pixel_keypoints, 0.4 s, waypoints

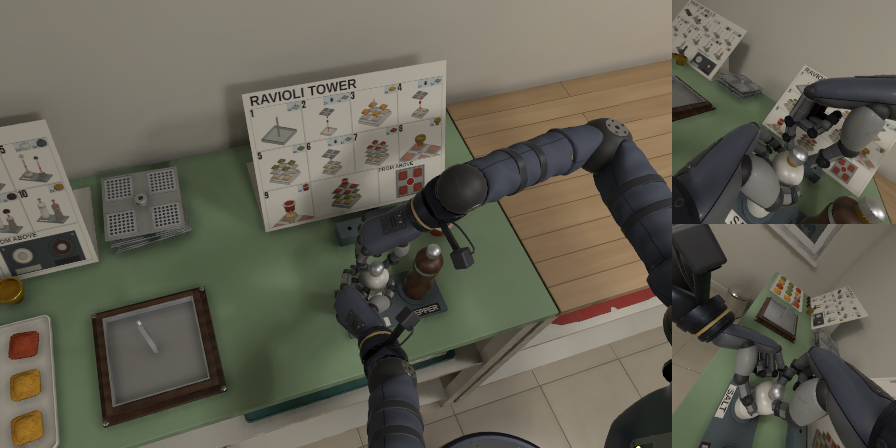R 69 71 940, -7 52 85, -99 8 -14, 10, tips 13 28 124, 17 62 125, 7 43 71, -10 40 64, -21 40 58. L 66 95 973, 37 -43 82, 89 42 -18, 31, tips 14 -14 124, 15 -75 125, 7 -45 63, -10 -43 56, -22 -42 51. Base. Camera 1015, 7 -52 -85

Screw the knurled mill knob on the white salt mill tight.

R549507500549559500528561499t502496500i498505500m500500500l500500500 L512634500544583501527571499t502481497i503518496m500501500r500500500l501501500
